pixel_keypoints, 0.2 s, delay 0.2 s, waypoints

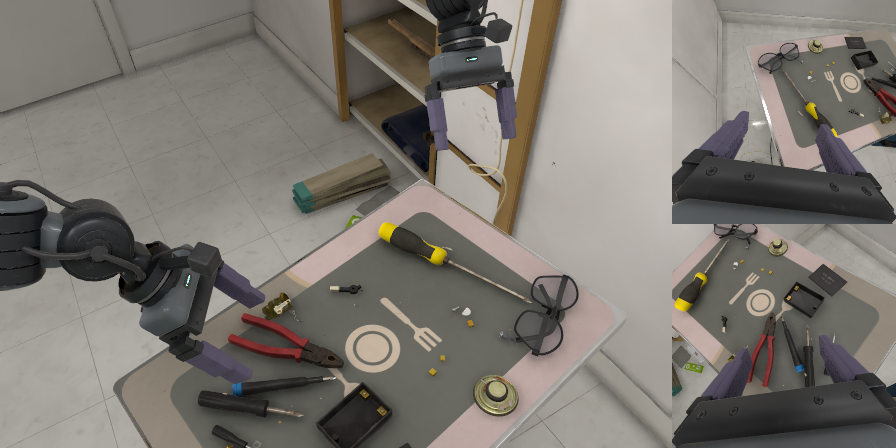R -109 130 680, 64 56 54, -5 72 -69, 94. L 205 -129 843, 16 98 12, -97 18 -13, 94. Base. Camera 686, -8 -69 -72

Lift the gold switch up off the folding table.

R327587501415604500399726501 L598287488576414502619412480 B500500500
